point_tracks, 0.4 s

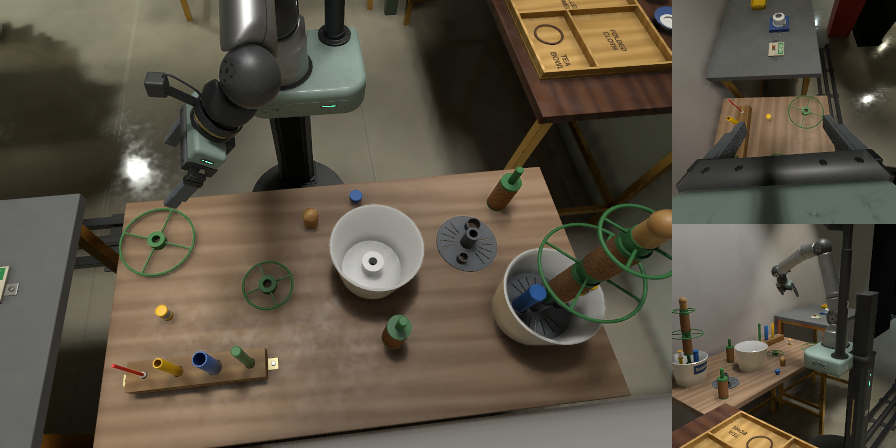R -259 -87 654, -68 44 59, -18 -87 45, 110. Camera 980, 1 -45 -89
0: (209.6, 123.7, 0.584)
1: (172.2, 202.9, 0.625)
2: (172.0, 136.1, 0.684)

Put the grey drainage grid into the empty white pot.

0: (222.1, 132.8, 0.598)
1: (185.3, 210.7, 0.637)
2: (197.4, 150.8, 0.712)
